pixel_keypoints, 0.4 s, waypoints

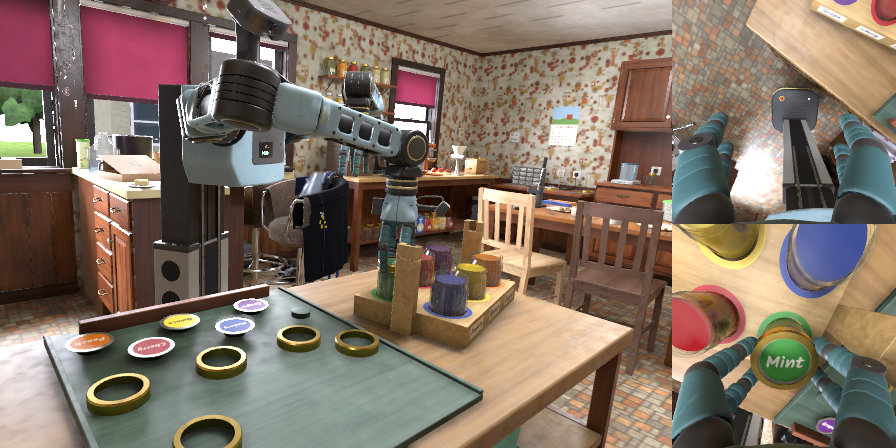R 117 75 861, -5 98 19, -27 17 -95, 53, tips 20 -34 130, 19 36 131, -19 35 131, -19 -34 131. L 50 -146 1193, -5 98 19, -27 17 -95, 112, tips 19 66 131, 19 -66 131, -19 -66 131, -19 66 131. Base. Camera 340, 5 -98 -19

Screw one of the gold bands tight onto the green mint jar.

R563474501571563475545566530t499533488i500450476m500450476r500549476 L521350499512420499523416499 B500500500
